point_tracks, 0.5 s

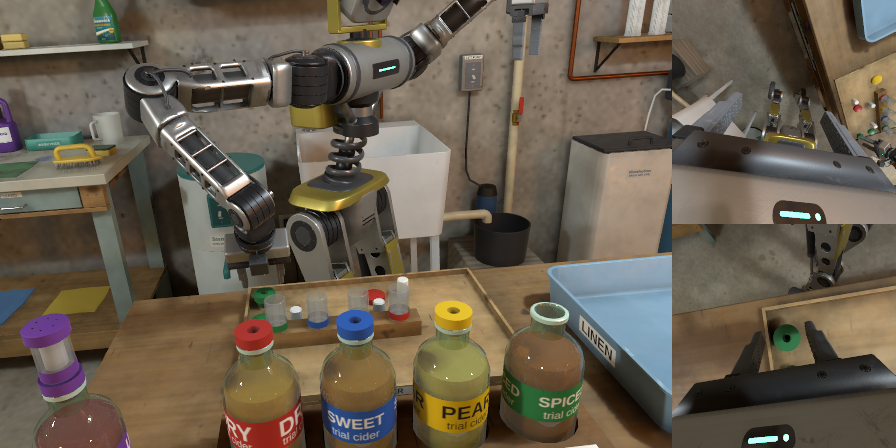R -141 105 986, -2 63 77, 99 -11 12, 56. L 408 -370 1099, 5 92 38, -57 34 -74, 110. Base. Camera 529, -5 -92 -38
0: (255.5, 239.7, 0.894)
1: (241.5, 280.0, 0.982)
2: (281.4, 275.2, 0.991)
10: (530.4, -10.7, 1.053)
11: (515.9, 53.6, 1.050)
12: (533.9, 48.0, 1.147)
base: (0.000, 0.000, 0.000)

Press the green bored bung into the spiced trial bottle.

0: (257.1, 253.3, 0.901)
1: (243.0, 292.2, 0.989)
2: (282.6, 287.3, 0.998)
10: (530.5, -10.7, 1.053)
11: (515.9, 53.6, 1.050)
12: (534.0, 48.0, 1.147)
